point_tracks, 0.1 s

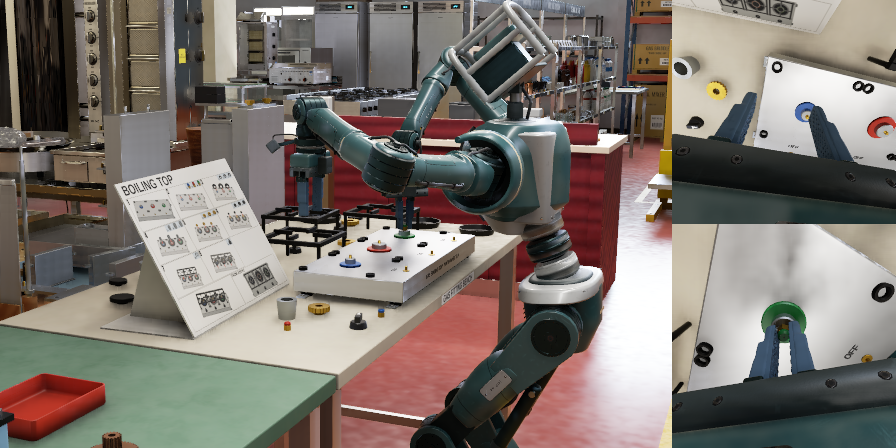R 175 1 2467, 1 98 18, 97 -5 26, 13. L -55 -35 2096, 0 98 18, 40 -16 90, 60. Base. Camera 1362, 0 -98 -18
0: (403.8, 176.7, 2.445)
1: (397.4, 223.6, 2.463)
2: (409.5, 222.9, 2.471)
10: (309.5, 151.6, 2.074)
11: (317.2, 204.1, 2.132)
12: (301.6, 209.6, 2.060)
base: (0.000, 0.000, 0.000)

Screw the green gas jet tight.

0: (404.2, 176.6, 2.445)
1: (398.0, 223.2, 2.468)
2: (409.6, 223.2, 2.468)
10: (309.6, 151.6, 2.074)
11: (317.3, 204.0, 2.132)
12: (301.6, 209.5, 2.060)
